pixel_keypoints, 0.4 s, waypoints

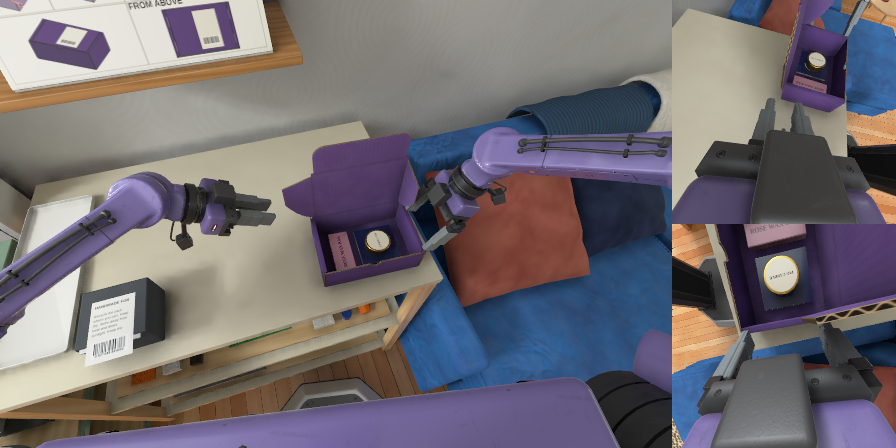R 186 2 669, -43 58 70, -22 -81 54, 94. L -141 -24 615, 76 7 64, 35 79 -51, 26. Base. Head -6 57. Camera 1420, 0 -55 -84

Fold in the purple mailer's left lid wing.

R622449507594537505574471510 L369462519431478527428468506 B500500500 E500499
